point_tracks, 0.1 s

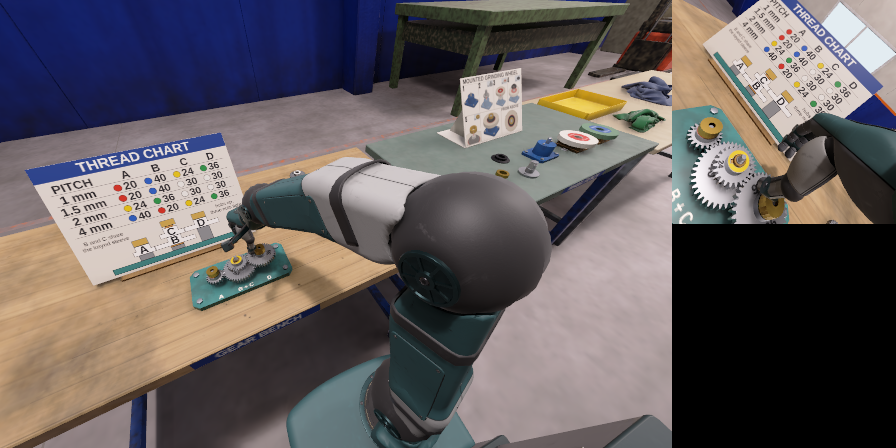R -235 44 651, -7 67 74, -69 -57 45, 47, tips 23 15 125, 21 77 125, 5 77 125. Base. Camera 1446, 0 -72 -70
0: (234.9, 207.1, 0.561)
1: (252.5, 247.6, 0.635)
2: (239.0, 232.2, 0.666)
3: (0.023, 0.015, 0.125)
4: (0.021, 0.077, 0.125)
5: (0.005, 0.077, 0.125)
base: (0.000, 0.000, 0.000)

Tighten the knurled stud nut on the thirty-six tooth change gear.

0: (238.0, 201.9, 0.575)
1: (254.1, 241.5, 0.650)
2: (242.4, 227.7, 0.678)
3: (0.017, 0.021, 0.124)
